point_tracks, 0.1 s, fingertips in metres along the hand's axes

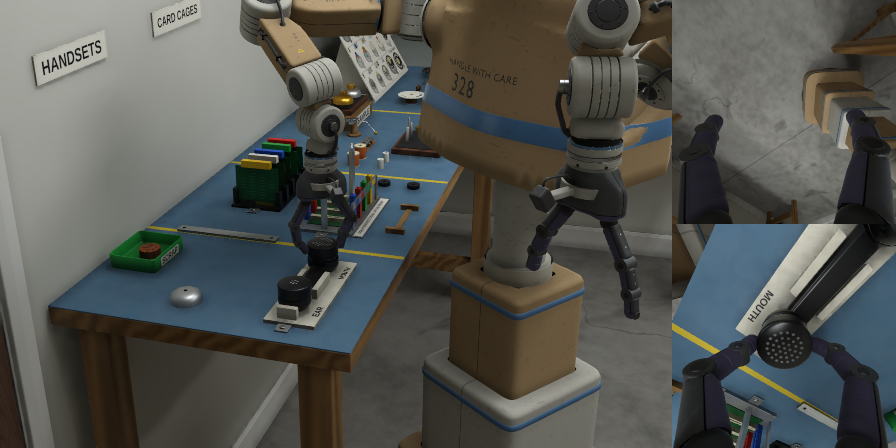R -24 36 1649, 2 92 40, -94 15 -29, 50, tips 0 -33 145, 0 34 146. L 288 69 1052, 2 92 40, -57 -32 76, 126, tips 0 75 146, 0 -74 147. Base. Camera 754, -2 -92 -40
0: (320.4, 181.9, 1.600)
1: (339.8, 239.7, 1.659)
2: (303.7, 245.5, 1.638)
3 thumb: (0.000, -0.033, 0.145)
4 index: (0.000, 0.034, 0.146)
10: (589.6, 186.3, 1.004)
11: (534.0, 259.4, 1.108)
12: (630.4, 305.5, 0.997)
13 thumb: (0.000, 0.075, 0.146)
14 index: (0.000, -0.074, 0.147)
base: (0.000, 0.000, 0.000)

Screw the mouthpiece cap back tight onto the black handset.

0: (320.6, 183.9, 1.603)
1: (336.2, 242.3, 1.659)
2: (307.8, 246.9, 1.642)
3 thumb: (0.000, -0.008, 0.138)
4 index: (0.000, -0.003, 0.133)
10: (589.7, 186.2, 1.005)
11: (534.1, 259.4, 1.108)
12: (630.6, 305.3, 0.997)
